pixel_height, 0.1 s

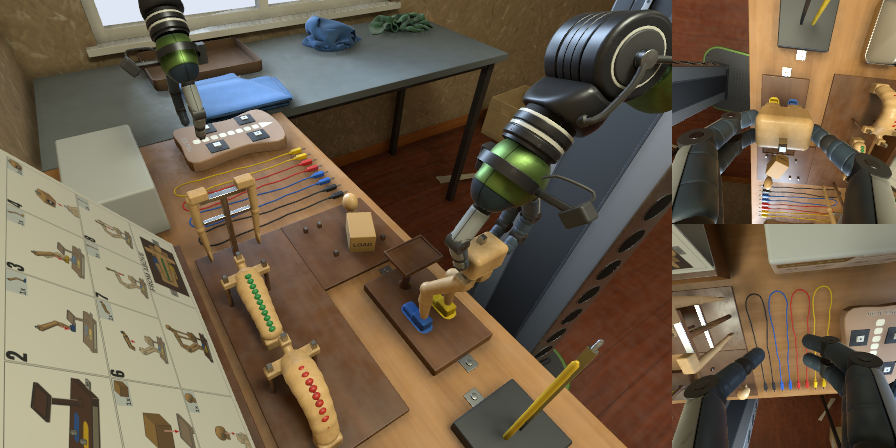R -249 353 632, 1 100 0, -52 0 85, 41, tips 0 -30 145, 12 28 146, -12 28 146. L 190 349 326, 2 100 2, -85 2 -53, 51, tips 0 34 144, 12 -34 146, -12 -34 146. Base. Camera 558, 1 69 73, 100 -2 0

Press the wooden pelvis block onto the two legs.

R194122205t500500500i500500500m500500500 L482250206500501500485t500470490i500527493m500527493 B500500500
